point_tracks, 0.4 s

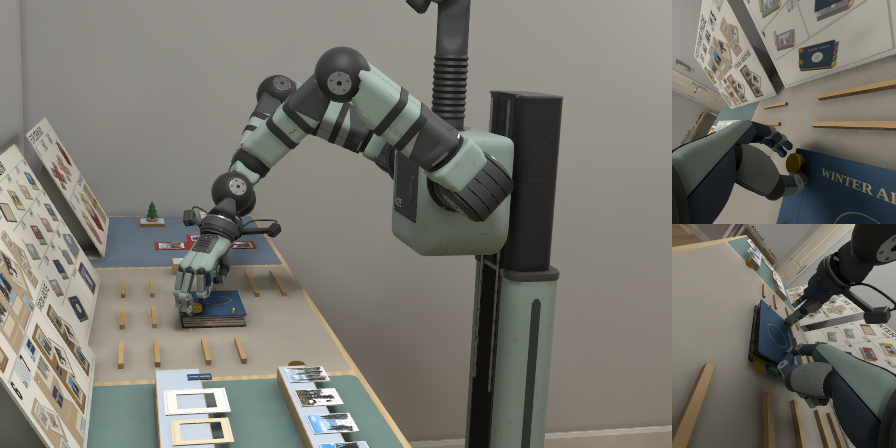R -225 122 1687, -10 99 -3, -28 -5 -96, 0, tips 28 66 79, 25 93 101, 5 34 54, -8 31 49. L -233 133 1510, -4 98 20, 39 -17 91, 33, tips 13 -17 104, 20 -62 105, 6 -62 105, -9 -34 55. Base. Camera 469, 3 -98 -19
0: (219.9, 224.5, 1.690)
1: (215.2, 289.3, 1.697)
2: (210.7, 289.5, 1.677)
3: (0.028, 0.066, 0.079)
4: (0.025, 0.093, 0.101)
5: (0.005, 0.034, 0.054)
6: (-0.008, 0.031, 0.049)
10: (194.5, 232.6, 1.486)
11: (202.0, 299.8, 1.534)
12: (185.0, 307.8, 1.486)
13: (0.013, -0.017, 0.104)
14: (0.020, -0.062, 0.105)
15: (0.006, -0.062, 0.105)
16: (-0.009, -0.034, 0.055)
base: (0.000, 0.000, 0.000)

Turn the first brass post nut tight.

0: (219.3, 227.9, 1.691)
1: (215.0, 292.4, 1.700)
2: (210.6, 292.9, 1.681)
3: (0.027, 0.067, 0.080)
4: (0.024, 0.082, 0.105)
10: (194.2, 233.7, 1.490)
11: (193.9, 300.0, 1.540)
12: (192.9, 309.4, 1.488)
16: (-0.009, -0.034, 0.056)
